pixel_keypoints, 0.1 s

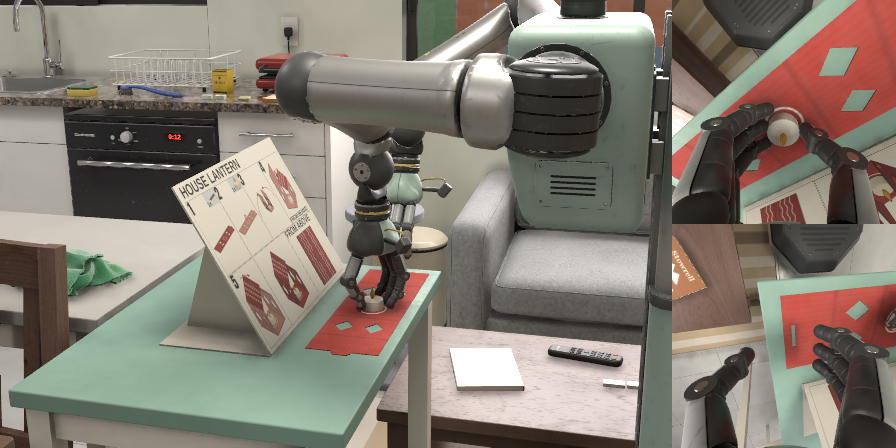R 127 45 1839, -4 100 7, -29 6 -96, 68, tips 0 -44 145, 23 42 147, 0 42 147, -23 42 147. L 66 130 1642, 3 96 27, -85 16 -49, 33, tips 0 26 145, 23 -20 146, 0 -25 147, -23 -20 146. Base. Camera 597, -2 -96 -27

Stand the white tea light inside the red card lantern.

R566442500568530499558536502t500500500i500500501m500500501r500500501 L535508499523612498550601500t500501500i500500500m500499500r500499500 B500500500
